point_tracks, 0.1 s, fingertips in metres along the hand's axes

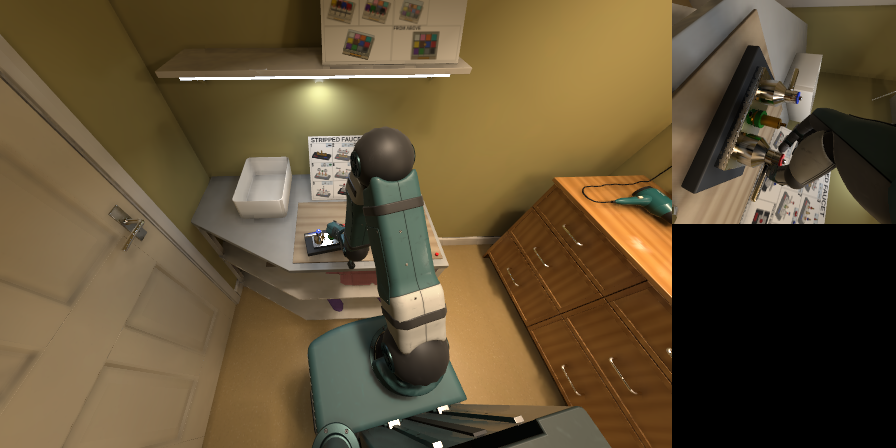R 28 14 897, 36 -17 92, -89 -35 28, 13, tips 15 27 124, 16 67 125, 6 43 74. Base. Head -12 52. Camera 821, 0 -62 -78
0: (330.7, 232.8, 0.787)
1: (345.8, 228.0, 0.893)
2: (338.2, 225.0, 0.902)
3 thumb: (0.015, 0.027, 0.124)
4 index: (0.016, 0.067, 0.125)
5 middle: (0.006, 0.043, 0.074)
base: (0.000, 0.000, 0.000)
head: (-0.211, 0.900)

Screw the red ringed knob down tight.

0: (330.8, 233.6, 0.787)
1: (345.9, 227.8, 0.892)
2: (338.4, 225.0, 0.901)
